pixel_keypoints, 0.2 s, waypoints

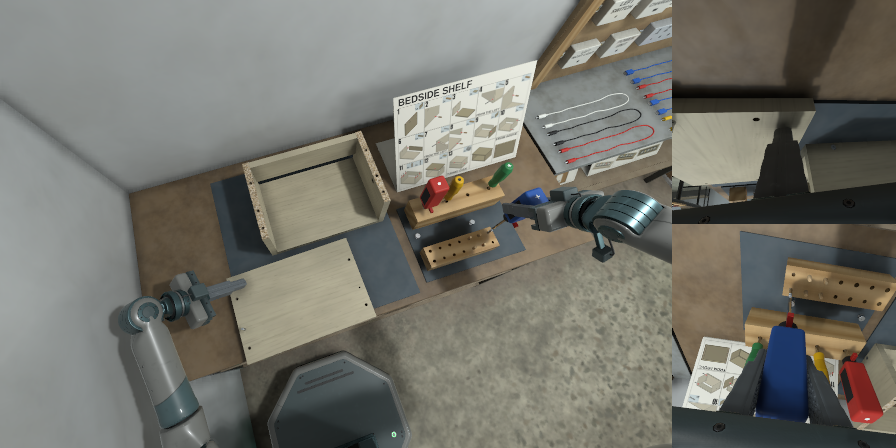R 434 -45 797, -16 -13 98, -95 29 -11, 42. L -263 166 918, 59 -11 80, -55 -78 29, 0. Base. Camera 1810, 0 -35 -94

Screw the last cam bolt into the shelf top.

R717476506688466505669475506 L366608505402583505407595503 B500500500
